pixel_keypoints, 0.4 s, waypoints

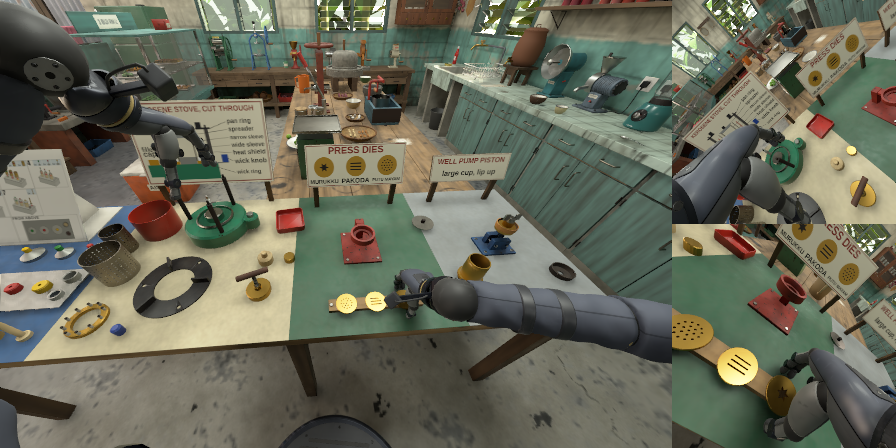R 183 200 598, 0 73 69, -8 -69 72, 68, tips 15 5 124, 24 88 126, 6 88 125, -10 40 66, -22 39 60. L -271 -92 425, 0 74 68, -7 68 -73, 96, tips 15 12 123, 24 -105 124, 6 -106 125, -10 -40 66, -21 -39 60. Base. Camera 567, 0 -73 -68

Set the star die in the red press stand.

R579570490572629500563591483t500506500i500490499m500490500r500500500l500500500 Lt500500500i500500500m500500500r500500499l500500500 B500500500
